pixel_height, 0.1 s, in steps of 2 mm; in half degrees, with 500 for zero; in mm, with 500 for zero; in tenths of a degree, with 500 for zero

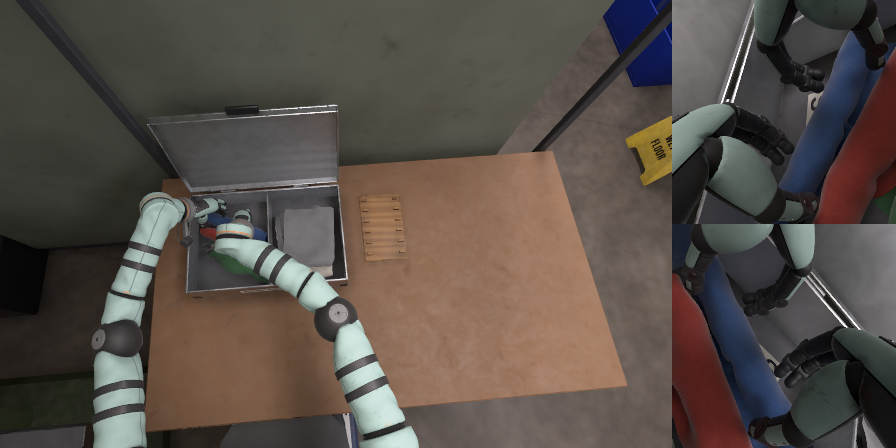R -243 1003 349, 0 100 -6, -5 6 100, 40, tips 13 13 105, 18 66 105, 3 66 105. L -333 1003 383, -5 100 -4, -71 -6 -70, 38, tips 13 -14 104, 18 -65 105, 3 -64 105. Base. Camera 1891, 0 94 35, 100 0 0

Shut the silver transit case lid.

R244228450500500500501t500499500i500500500m500500500 L212216451500500500499t500500500i500499500m500500501 B500500500
